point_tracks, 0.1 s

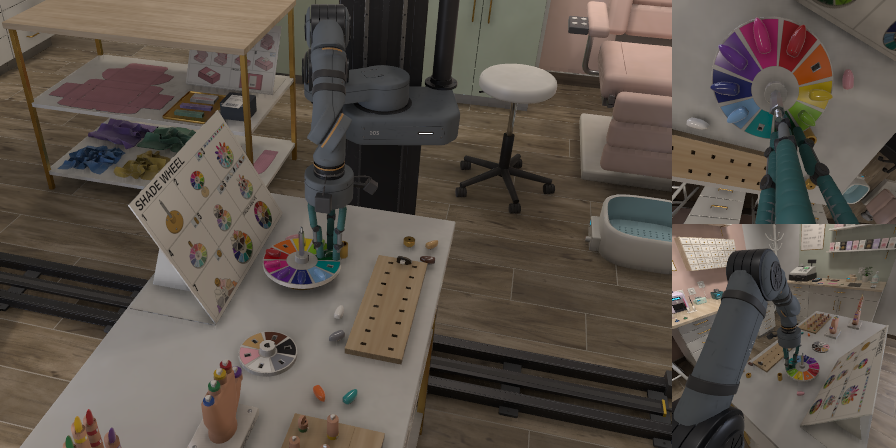R -16 57 1553, -1 82 57, -76 -38 52, 28. Base. Camera 985, 1 -82 -57
0: (327.9, 203.4, 1.485)
1: (336.0, 253.6, 1.541)
2: (319.3, 244.9, 1.566)
base: (0.000, 0.000, 0.000)

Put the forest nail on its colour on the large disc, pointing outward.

0: (327.4, 202.2, 1.483)
1: (336.6, 253.1, 1.537)
2: (317.9, 243.4, 1.566)
